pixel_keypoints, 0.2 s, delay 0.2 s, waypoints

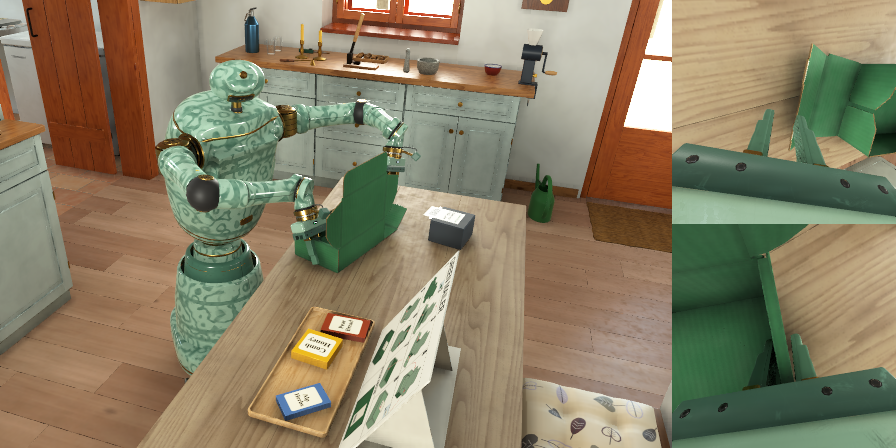R -52 101 1657, 25 96 14, -58 26 -77, 20. L 177 -107 1942, -11 98 14, -60 5 -80, 26. Base. Camera 893, 4 -88 -47

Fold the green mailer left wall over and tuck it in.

R470501506484558500478562504 L558424523549474521552476510 B500500499
